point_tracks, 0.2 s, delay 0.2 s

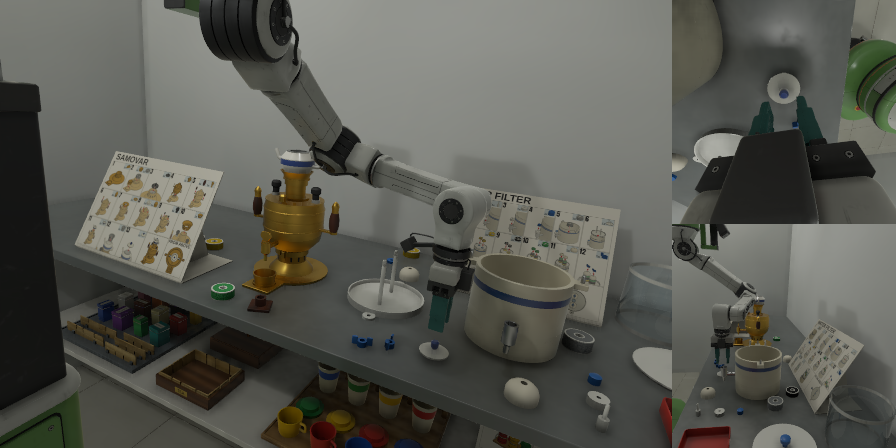R 201 186 816, -9 96 28, -45 21 -87, 34. Base. Camera 469, 9 -96 -28
0: (448.6, 261.2, 0.782)
1: (441.5, 313.1, 0.839)
2: (434.8, 324.5, 0.792)
base: (0.000, 0.000, 0.000)

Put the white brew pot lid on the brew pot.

0: (446.5, 271.4, 0.788)
1: (440.0, 322.2, 0.845)
2: (433.3, 334.1, 0.798)
